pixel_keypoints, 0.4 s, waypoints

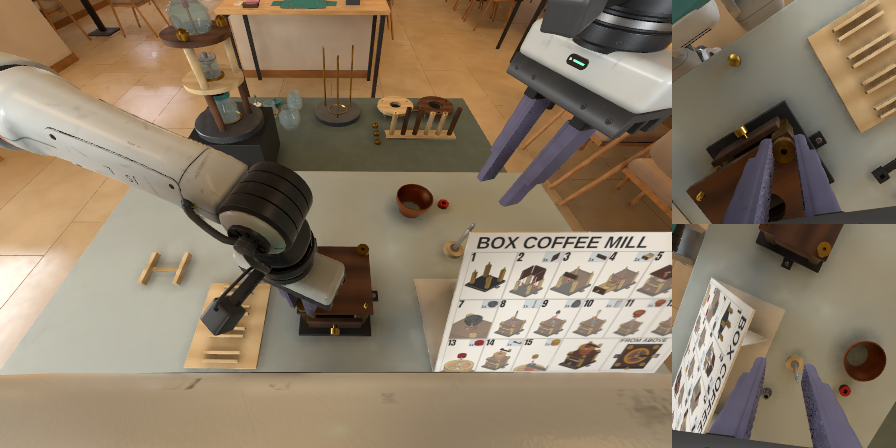R 229 -56 330, 0 58 81, -27 -78 56, 38. L -57 137 411, 0 58 81, -91 -33 24, 22. Base. Head 0 54. Camera 538, 0 -58 -81

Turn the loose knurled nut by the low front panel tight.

R733307496677462497649418497 L456574498466608500468625497 B500500500 E499499
